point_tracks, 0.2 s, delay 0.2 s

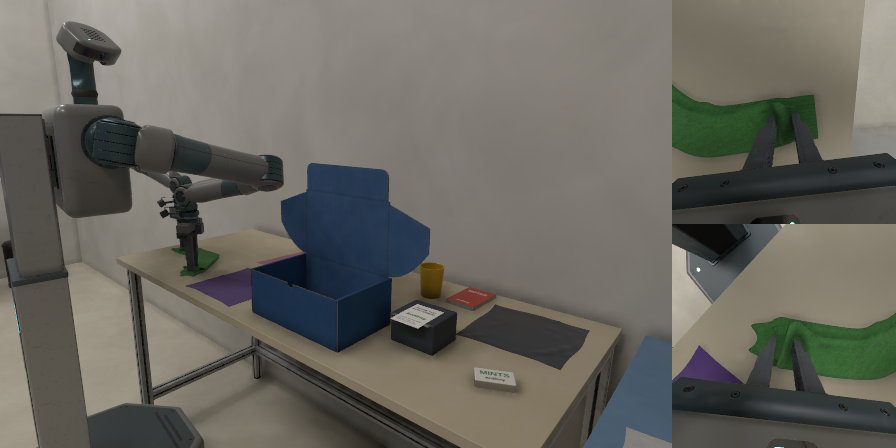R -512 151 1593, 0 97 22, 6 -22 97, 26. L -622 94 1842, 0 97 23, -77 -15 62, 26. Base. Camera 528, 0 -97 -23
0: (189.5, 232.8, 1.566)
1: (189.4, 267.3, 1.570)
2: (194.2, 263.3, 1.615)
10: (182.4, 217.5, 1.815)
11: (181.6, 244.8, 1.857)
12: (187.9, 246.8, 1.828)
base: (0.000, 0.000, 0.000)

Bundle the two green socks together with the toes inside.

0: (188.4, 233.6, 1.555)
1: (187.7, 269.0, 1.553)
2: (194.0, 263.7, 1.611)
10: (180.9, 217.1, 1.822)
11: (179.2, 244.1, 1.868)
12: (187.3, 246.6, 1.831)
